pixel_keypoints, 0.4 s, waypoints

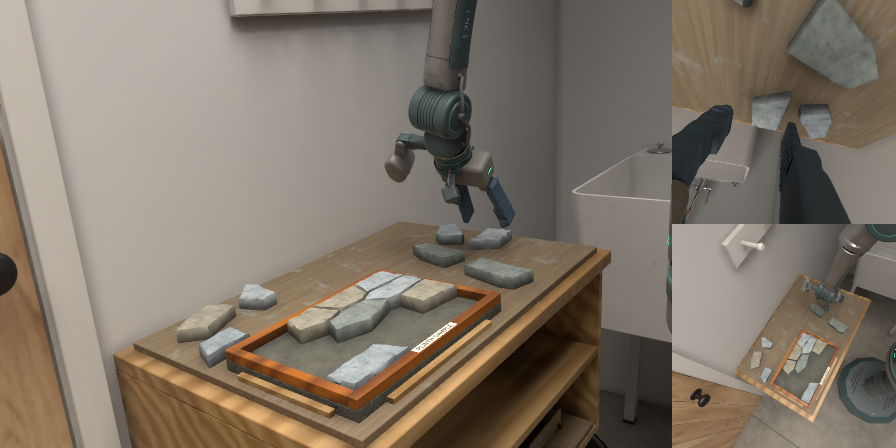R 250 -20 1156, 35 64 69, -81 -17 56, 61. Base. Camera 397, -9 -96 -27

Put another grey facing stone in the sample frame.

R625414518658485518619475517 B500501500
